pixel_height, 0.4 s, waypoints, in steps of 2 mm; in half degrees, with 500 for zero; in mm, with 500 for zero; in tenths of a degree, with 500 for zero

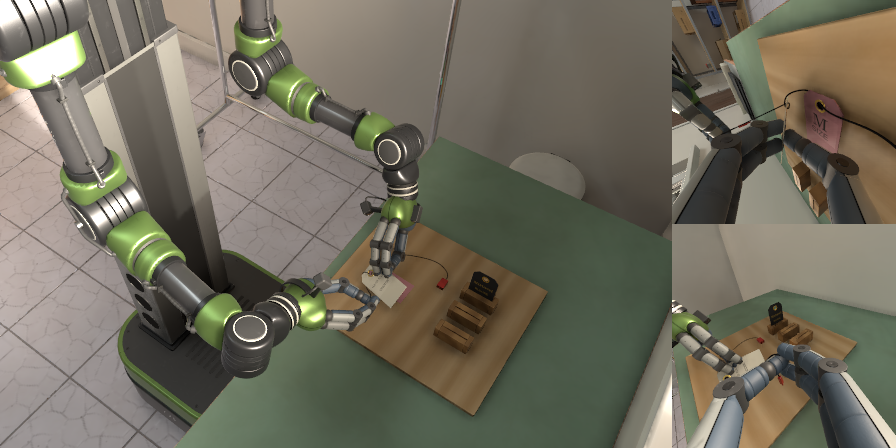R 67 915 571, 90 35 24, 25 2 -97, 0, tips 0 -4 145, 12 2 147, -12 1 147. L 108 989 693, -26 46 -85, 51 81 28, 0, tips 0 6 145, 12 -7 146, -12 -7 146. Base. Camera 1865, 1 78 63, 100 -1 0

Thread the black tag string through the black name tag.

R367299480499500499500t500513493i500489494m500489494 L385269436505497500504t500505500i500495500m500495500 B500500500
